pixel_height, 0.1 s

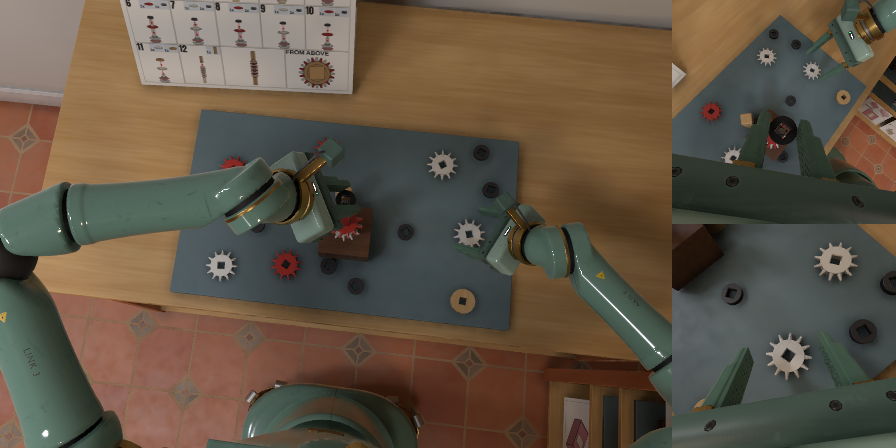R 224 1065 227, -46 82 33, 56 -2 83, 70. L -3 849 228, 53 82 20, 37 -1 -93, 29. Base. Camera 1125, -2 98 22, 100 2 0

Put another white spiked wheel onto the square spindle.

R473229060 L344198271500500500473
